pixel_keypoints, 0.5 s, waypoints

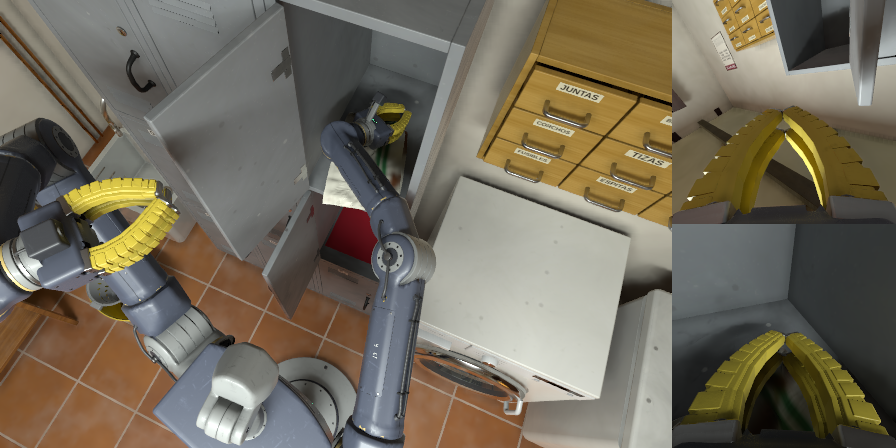R 182 -291 1171, 74 -41 54, 62 73 -30, 0. L -201 -30 523, 89 -44 14, -46 -87 19, 0. Camera 2229, -1 -39 -92

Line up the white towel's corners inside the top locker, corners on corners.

R536355501560326506574347496 L235528500328448501336474499
